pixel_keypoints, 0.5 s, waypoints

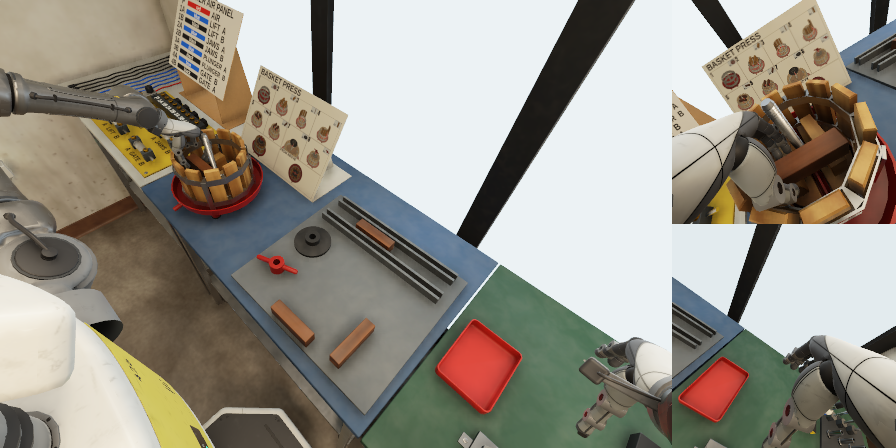R 361 227 447, -3 64 77, 71 -52 47, 104, tips 9 -10 133, 25 112 135, 7 113 135, -11 113 131. L -426 -194 985, -1 73 68, -66 51 -55, 44, tips 14 -20 134, 26 -80 135, 7 -80 135, -11 -45 66. Base. Camera 782, 3 -64 -77

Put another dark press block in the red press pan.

R828701500 L343330466345396465368381472t500499500i499499500m500499500r500501505 B500500500
